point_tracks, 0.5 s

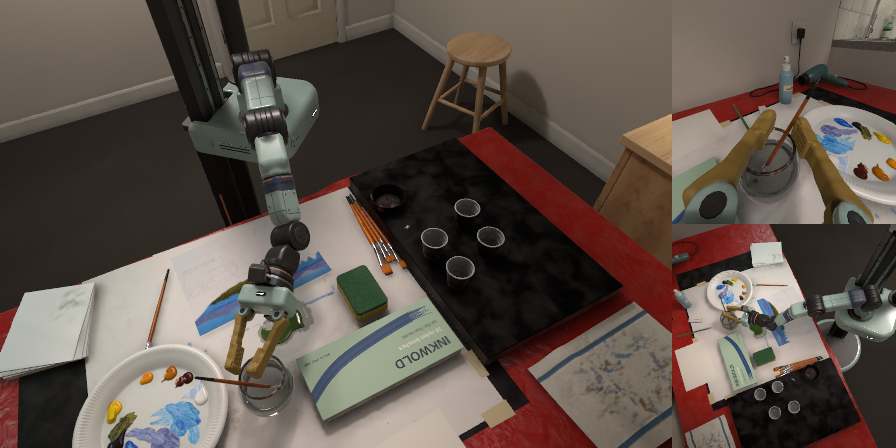R -135 209 645, -24 83 -51, -91 -1 42, 22. Camera 721, -7 -66 -75
0: (270.1, 290.8, 0.706)
1: (256.0, 366.3, 0.636)
2: (232.8, 362.1, 0.654)

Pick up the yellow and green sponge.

0: (285.6, 254.1, 0.729)
1: (293.2, 326.3, 0.658)
2: (244.4, 321.9, 0.688)
